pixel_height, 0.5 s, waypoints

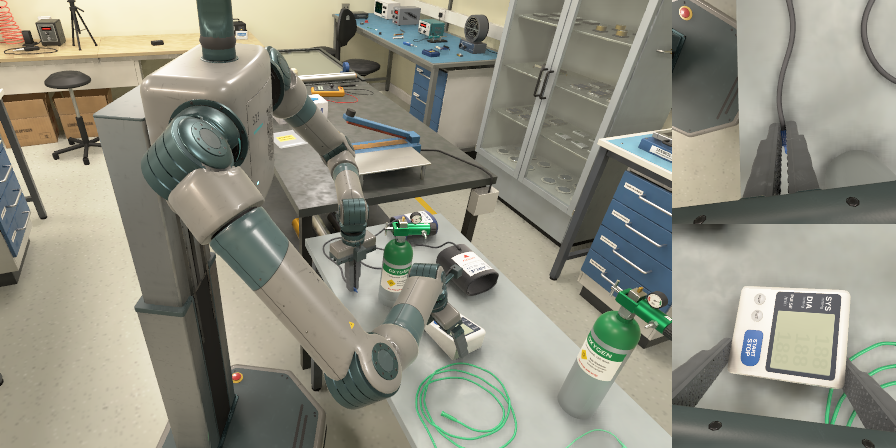R 323 886 805, 37 91 20, 48 0 -88, 120. L 84 895 996, 5 100 -1, 84 -4 53, 7. Base. Camera 918, 2 56 83, 100 -4 0

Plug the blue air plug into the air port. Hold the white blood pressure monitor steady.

R445334032500500500490 L354271049494534475493 B500500500
